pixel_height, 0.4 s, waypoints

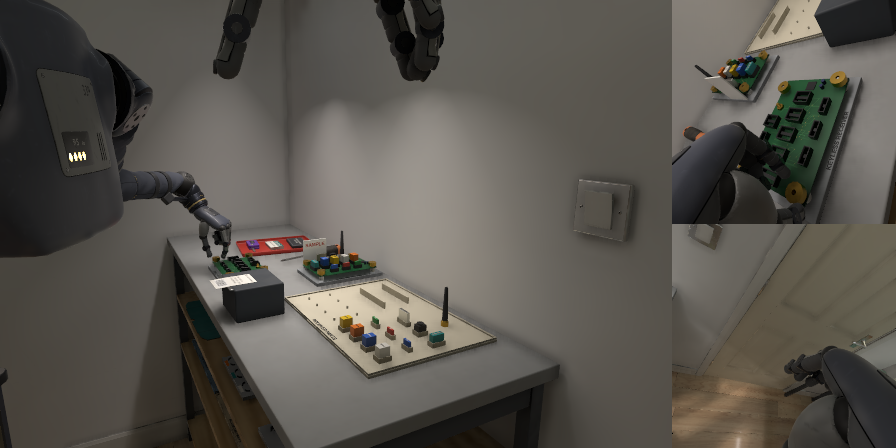R -9 -39 305, 0 100 0, 100 0 6, 96, tips 15 -12 123, 21 106 124, 4 106 125, -13 107 122, -28 104 102. L -344 362 1263, 0 100 -1, -97 0 24, 15, tips 15 -25 124, 16 -69 126, 6 -42 72, -9 -40 64, -21 -39 59. Base. Camera 414, 0 21 98, 100 0 0

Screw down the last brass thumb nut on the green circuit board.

R320058454500500500500 L215252053500404501501t500501500i500500500m500499501r500499502l500500501 B500500500
